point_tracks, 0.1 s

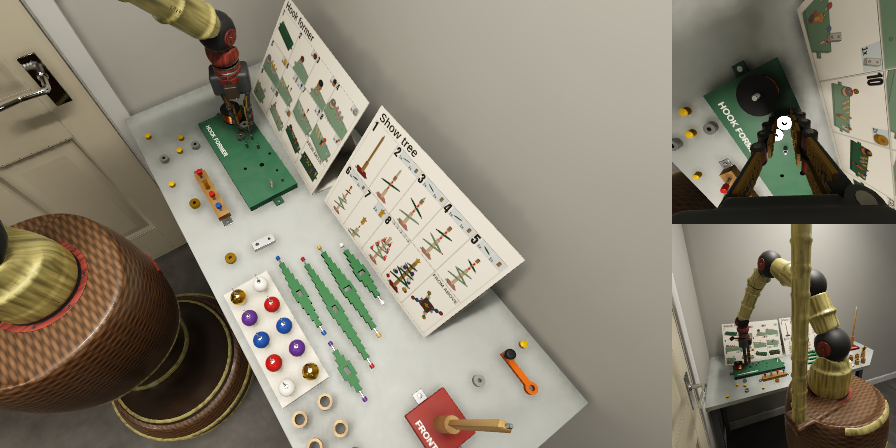R -258 -285 1069, -1 46 89, 98 -15 9, 21. Base. Camera 877, 1 -46 -89
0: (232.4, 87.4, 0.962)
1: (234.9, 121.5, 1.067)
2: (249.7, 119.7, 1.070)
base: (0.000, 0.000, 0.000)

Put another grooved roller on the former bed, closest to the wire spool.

0: (233.1, 87.6, 0.961)
1: (239.2, 121.3, 1.067)
2: (246.6, 120.4, 1.069)
